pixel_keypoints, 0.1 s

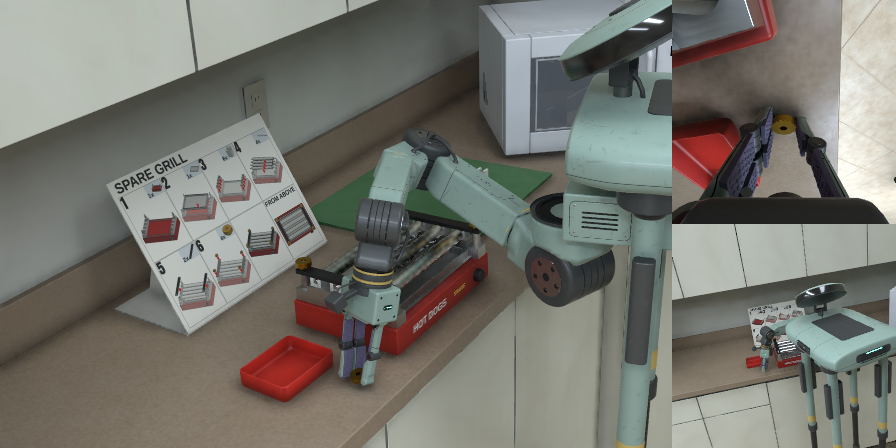R 38 231 1563, -12 96 27, 65 28 -71, 26. Base. Camera 894, -7 -90 -42

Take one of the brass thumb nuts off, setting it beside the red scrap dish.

R532611501510704504535726497 B500500500
